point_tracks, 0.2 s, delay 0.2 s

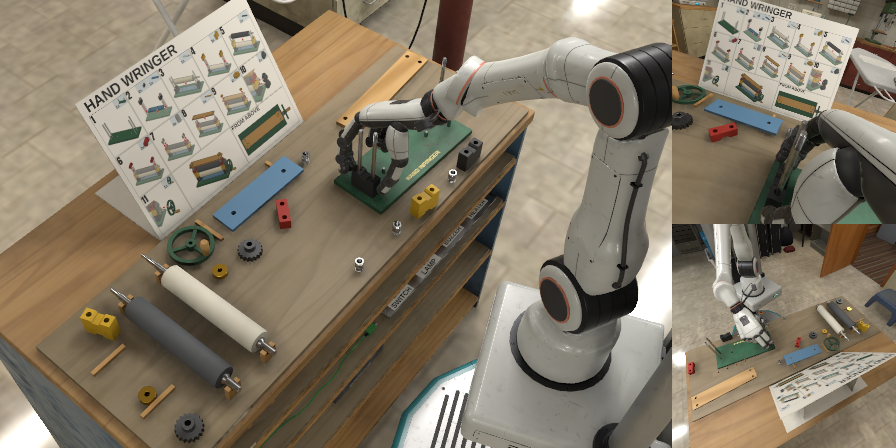R 58 -97 1497, -26 79 56, -75 -53 39, 66, tips 21 23 177, 34 110 178, 9 109 178, -14 57 88, -31 56 79. Camera 1172, 1 -63 -78
0: (383.0, 120.1, 1.430)
1: (382.0, 184.5, 1.481)
2: (348.1, 162.3, 1.514)
3: (0.021, 0.023, 0.177)
4: (0.034, 0.110, 0.178)
5: (0.009, 0.109, 0.178)
6: (-0.014, 0.057, 0.088)
7: (-0.031, 0.056, 0.079)

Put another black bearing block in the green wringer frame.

0: (385.3, 86.3, 1.366)
1: (384.1, 154.8, 1.417)
2: (348.7, 132.3, 1.450)
4: (0.034, 0.109, 0.178)
5: (0.009, 0.110, 0.178)
6: (-0.014, 0.057, 0.093)
7: (-0.030, 0.056, 0.082)
